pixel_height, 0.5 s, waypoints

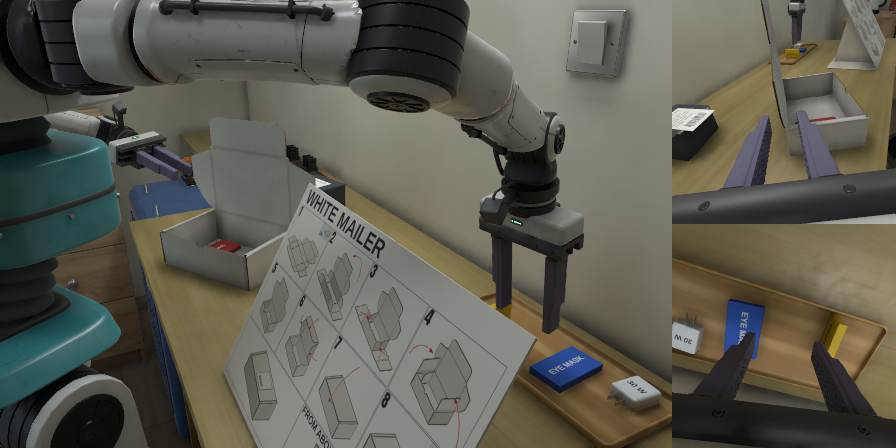R 261 413 665, 11 99 8, -57 0 82, 69. L -363 344 1176, 81 26 -53, -55 0 -84, 32. Base. Camera 494, -1 38 93, 100 3 0

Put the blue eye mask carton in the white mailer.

R570328075500501499500 L179170149 B500500500
